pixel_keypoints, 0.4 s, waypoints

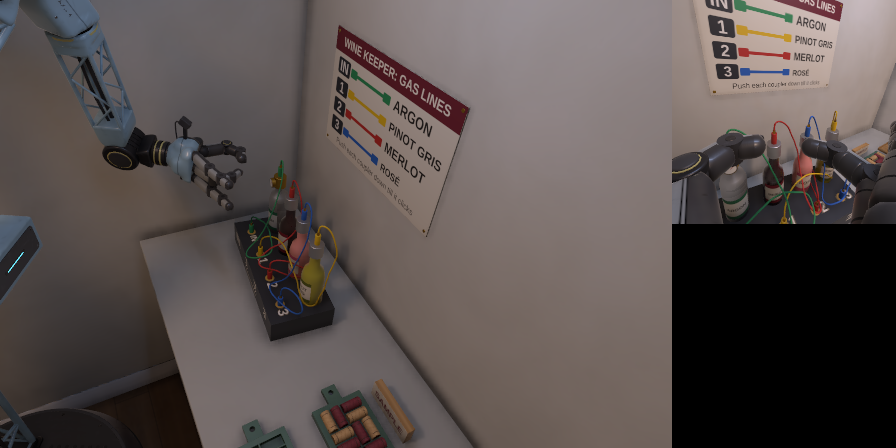R -228 -141 1054, 98 15 11, -1 64 -76, 40, tips 0 -33 158, 30 124 157, 0 30 160, -30 123 159. Base. Camera 942, 12 -76 -64

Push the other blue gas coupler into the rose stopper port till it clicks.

done
